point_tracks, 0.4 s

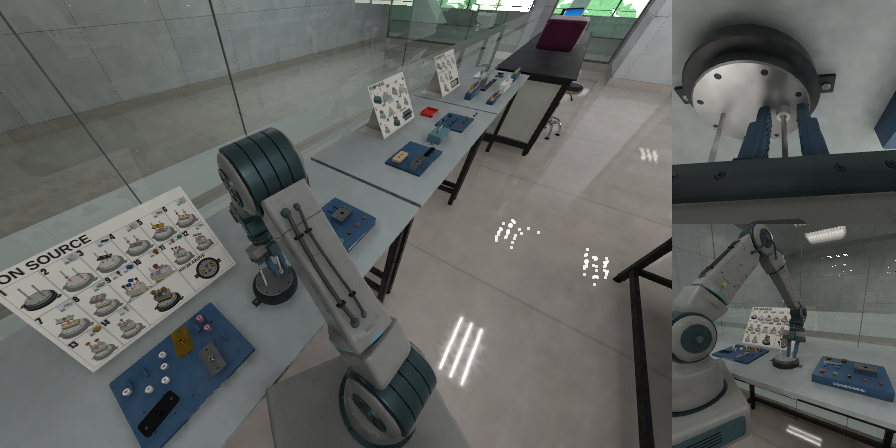R -176 143 770, 29 81 50, 62 -56 55, 24. Base. Camera 697, 0 -71 -71
0: (262.5, 238.4, 0.710)
1: (273.9, 273.0, 0.757)
2: (284.4, 263.7, 0.782)
base: (0.000, 0.000, 0.000)

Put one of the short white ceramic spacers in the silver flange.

0: (261.6, 237.2, 0.704)
1: (272.7, 272.5, 0.751)
2: (284.1, 262.4, 0.778)
